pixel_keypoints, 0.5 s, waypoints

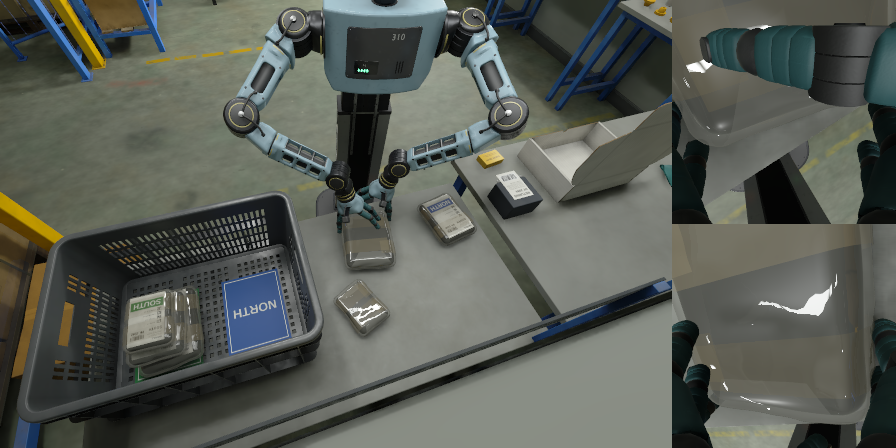R 77 0 1080, 32 64 70, -94 11 33, 112, tips 19 -67 130, 19 68 131, -19 74 127, -19 -67 131. L 121 -56 1126, -32 58 75, -94 -31 -17, 112, tips 18 66 131, 19 -76 126, -19 -67 131, -19 66 131. Base. Camera 966, 2 -54 -84

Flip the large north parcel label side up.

R507440461541475448504489457t500499500i500498500m500479507r500500500 L553423464520449459550471460t500499499i500526509m500500501r500500500 B500500500
